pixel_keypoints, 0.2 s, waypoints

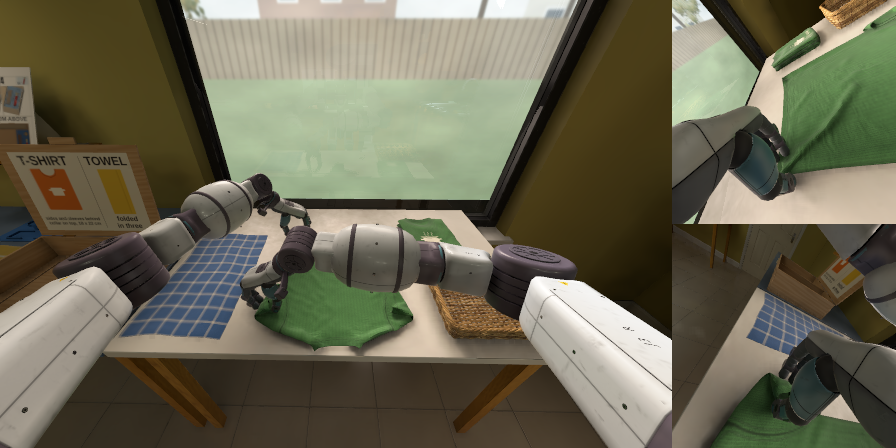R -203 231 644, -2 82 57, -96 -17 22, 38, tips 21 29 153, 30 87 155, 6 87 155. L -163 38 926, -2 78 62, -93 21 -30, 30, tips 22 -32 153, 29 -83 154, 6 -82 154. Base. Head 0 35. Camera 582, 0 -82 -57

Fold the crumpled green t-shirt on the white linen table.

R421575502437621503421615500t500504500i500495500m500495500 L457477503455515504464512501t499496500i500504500m500505500 B500500500
